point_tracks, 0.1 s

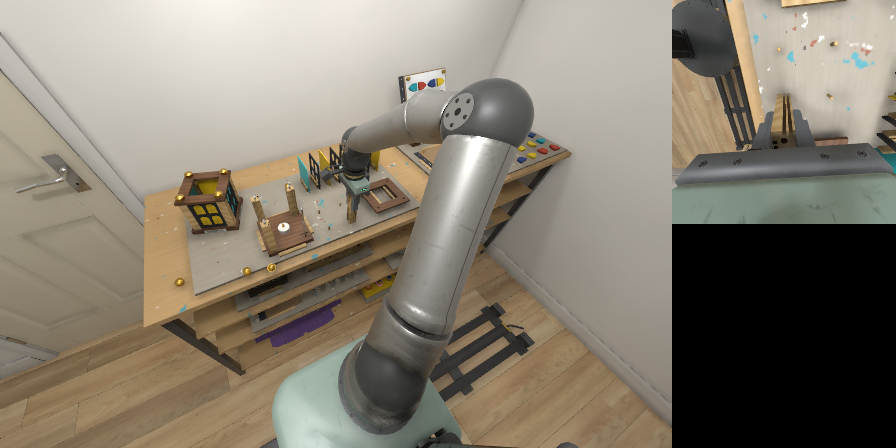R 53 -65 810, 0 65 76, -44 -68 58, 23. Base. Camera 675, 0 -65 -76
0: (353.3, 173.4, 0.719)
1: (354.5, 207.3, 0.798)
2: (348.1, 198.8, 0.823)
base: (0.000, 0.000, 0.000)

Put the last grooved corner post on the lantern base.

0: (353.1, 165.6, 0.697)
1: (352.4, 198.9, 0.782)
2: (349.8, 194.9, 0.794)
